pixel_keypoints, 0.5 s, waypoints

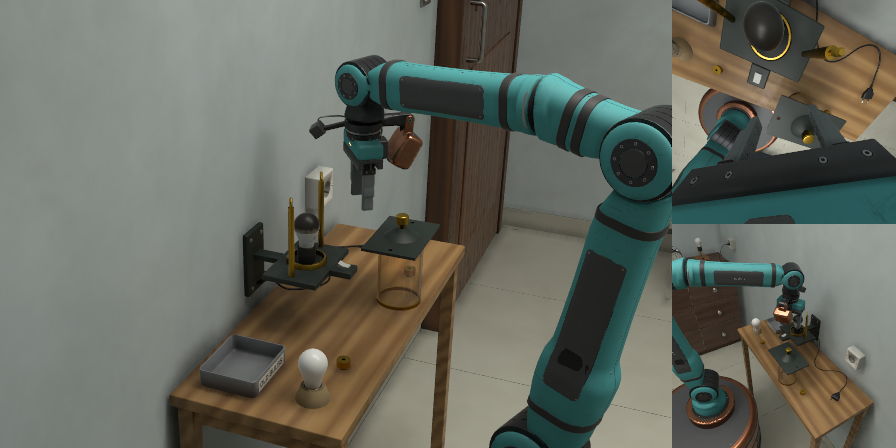R 49 -53 1736, -1 91 42, -24 -41 88, 66. Camera 1662, 1 -91 -41

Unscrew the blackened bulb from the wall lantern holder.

R471363483461466483480442482
